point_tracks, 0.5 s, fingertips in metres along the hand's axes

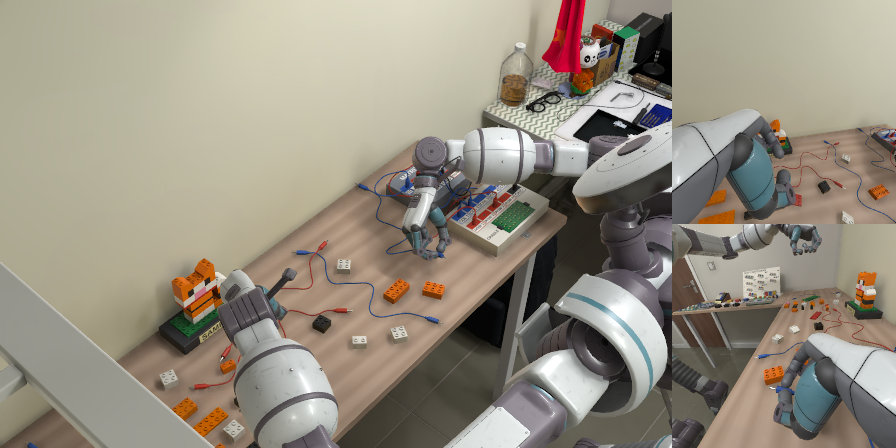R 245 79 2129, 41 89 18, -75 44 -49, 0, tips 25 43 133, 28 68 136, 8 56 79. L -133 154 1719, 40 30 87, 74 45 -50, 10, tips 24 -37 134, 26 -80 135, 8 -54 93. Camera 1560, -1 -73 -68
0: (416.7, 211.2, 2.107)
1: (438.8, 253.6, 2.133)
2: (433.1, 257.4, 2.124)
3 thumb: (0.025, 0.043, 0.133)
4 index: (0.028, 0.068, 0.136)
5 middle: (0.008, 0.056, 0.079)
10: (237.0, 287.0, 1.615)
11: (272.6, 305.4, 1.712)
12: (261.9, 297.8, 1.727)
13 thumb: (0.024, -0.037, 0.134)
14 index: (0.026, -0.080, 0.135)
15 middle: (0.008, -0.054, 0.093)

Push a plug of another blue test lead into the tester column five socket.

0: (419.7, 192.7, 1.988)
1: (433.6, 238.4, 2.035)
2: (428.3, 242.1, 2.023)
3 thumb: (0.025, 0.048, 0.132)
4 index: (0.028, 0.064, 0.134)
5 middle: (0.008, 0.055, 0.079)
10: (237.0, 287.2, 1.615)
11: (272.7, 305.6, 1.711)
12: (261.9, 298.0, 1.726)
13 thumb: (0.024, -0.036, 0.134)
